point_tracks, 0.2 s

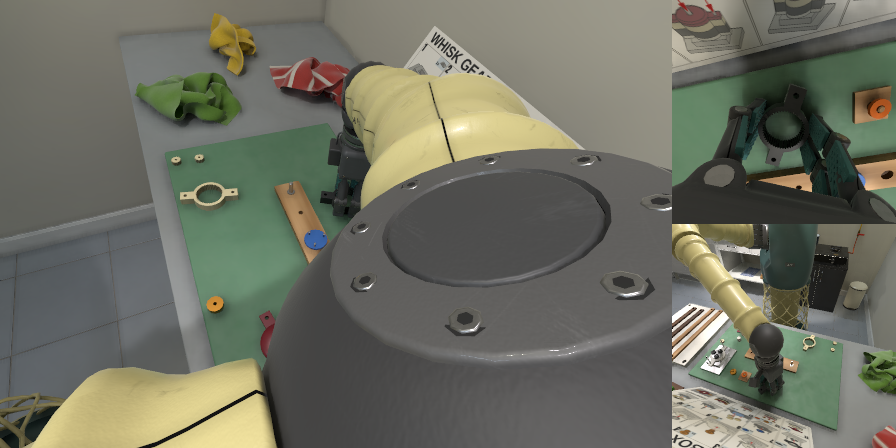R 23 -54 680, -12 59 80, -7 80 -60, 56. Base. Camera 1361, 12 -59 -80
0: (356.7, 150.5, 0.584)
1: (347.3, 182.3, 0.703)
2: (345.5, 210.8, 0.657)
base: (0.000, 0.000, 0.000)

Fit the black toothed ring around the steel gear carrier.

0: (358.5, 143.5, 0.570)
1: (348.5, 178.3, 0.687)
2: (347.0, 204.7, 0.645)
